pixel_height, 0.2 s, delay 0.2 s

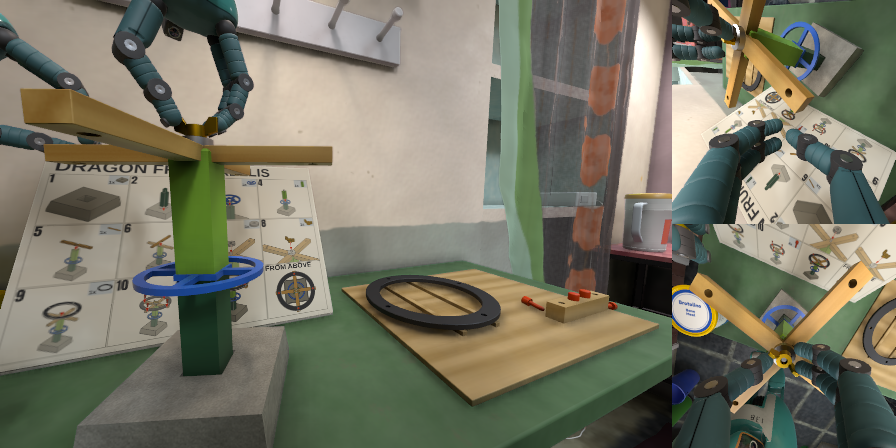R -142 -83 260, -1 100 -1, 69 1 73, 23, tips 0 -20 145, 12 19 146, -12 20 147. L -287 -62 282, 54 74 40, -60 68 -43, 3, tips 0 11 145, 12 -10 146, -12 -9 146. Base. Head -40 6. Camera 228, 0 10 99, 100 0 0

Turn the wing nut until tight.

R199115310499603500499t500500500i500500500m500500499 L074140291500500500501t500500500i500499500m500499500 B500500500
